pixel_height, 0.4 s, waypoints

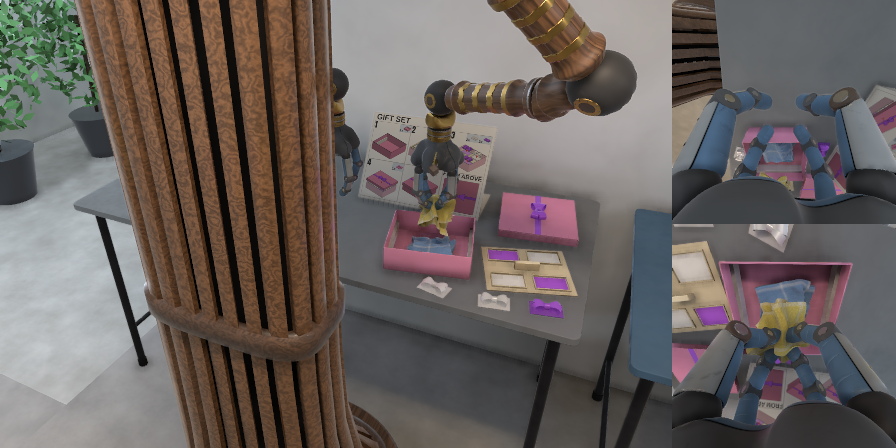R 239 694 1250, 0 100 0, -51 0 86, 9, tips 0 -17 175, 16 -2 176, 0 11 176, -16 -1 175. L -19 684 1343, 0 100 0, -51 0 86, 54, tips 0 37 179, 37 0 179, 0 -37 179, -36 0 179. Base. Camera 858, -1 52 86, 100 3 0

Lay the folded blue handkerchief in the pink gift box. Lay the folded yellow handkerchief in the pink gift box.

R433226092500501500491t500518489i471502480m500470478r528501481 L335184174500500500501t500500500i501500500m500499501r500500500 B500500500
